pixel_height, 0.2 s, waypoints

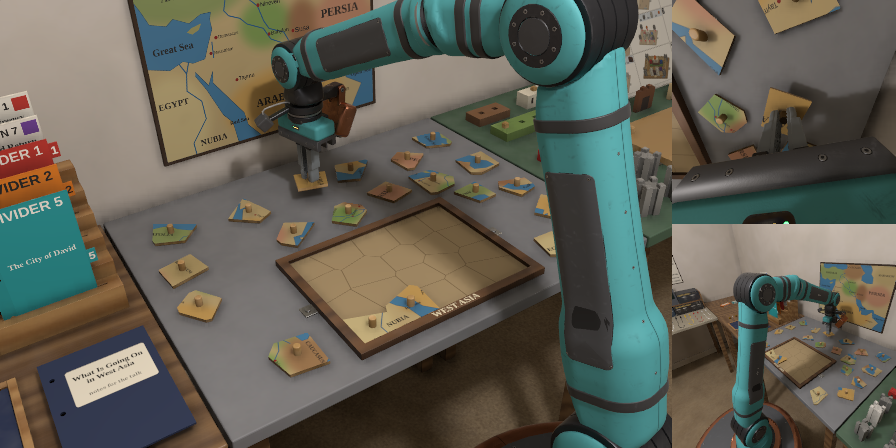R -87 650 1168, 0 100 0, -69 0 72, 10. Camera 702, -3 55 83, 100 6 0

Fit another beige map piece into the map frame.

R327181063500463500490
